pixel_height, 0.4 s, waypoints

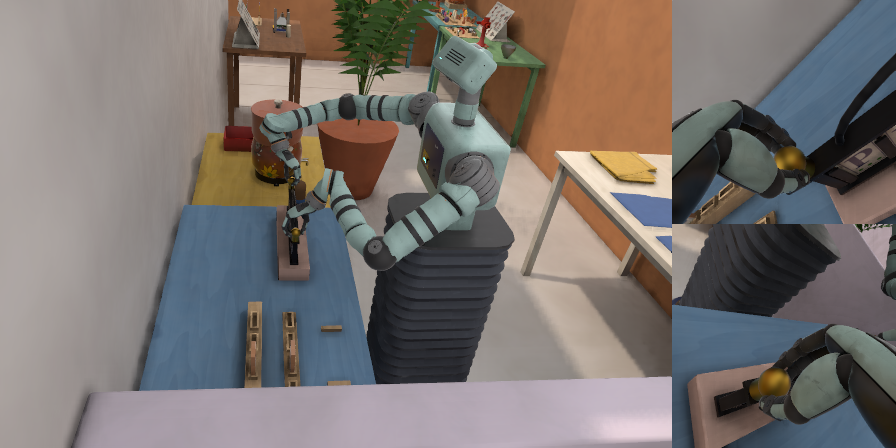R -75 940 1672, 0 100 1, 70 0 -72, 24, tips 12 21 104, 18 58 106, 4 57 105. L -39 941 1355, 0 100 -1, 97 0 23, 22, tips 13 -22 105, 18 -57 105, 3 -57 105. Base. Camera 1113, 5 55 83, 100 -9 0

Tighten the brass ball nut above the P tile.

R291179173499590500484t503522494i499487496m500495498 L295231172501597499485t501479493i499514495m501507498 B500500500
